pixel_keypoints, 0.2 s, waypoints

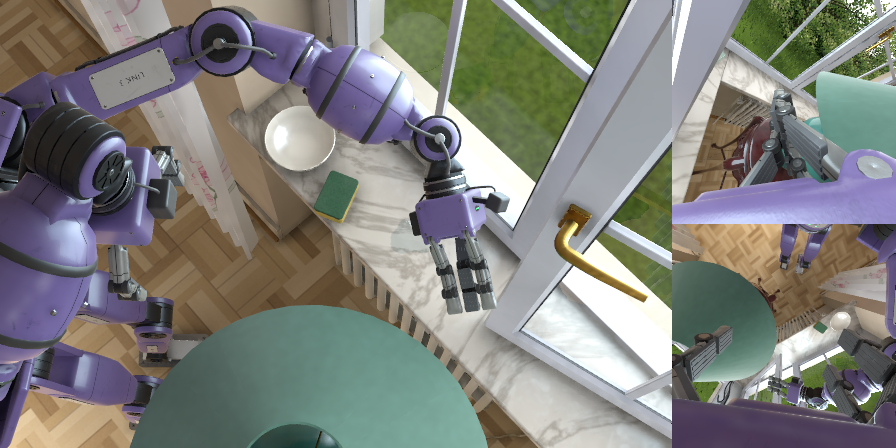R -221 15 983, 4 32 95, 6 -95 32, 128. L 202 116 1267, 23 97 7, -40 16 -90, 0. Camera 2527, -4 -33 -94

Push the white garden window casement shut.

R281464500 L613523524639634522640629522
